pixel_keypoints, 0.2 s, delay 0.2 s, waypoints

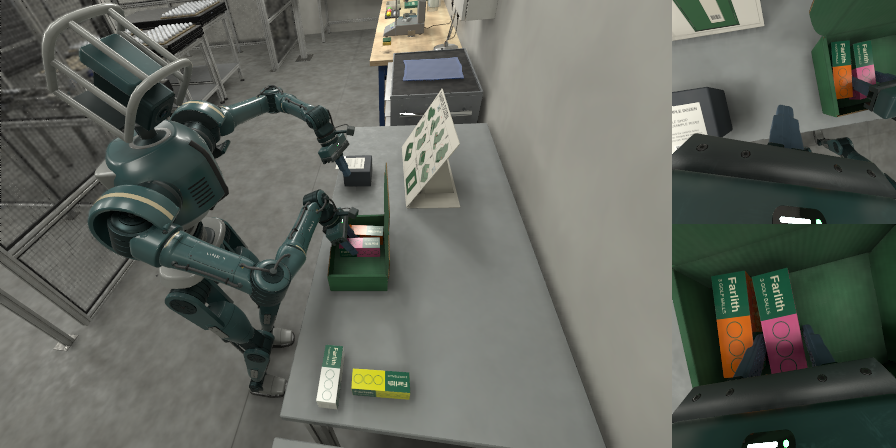R 58 66 1046, 56 62 55, -8 70 -71, 51. L 36 -179 1117, 46 75 48, -48 66 -57, 0. Base. Camera 1701, -11 -71 -69

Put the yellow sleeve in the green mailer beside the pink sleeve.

R494471429516493445515527422 L494377500507425497512418503 B500500500
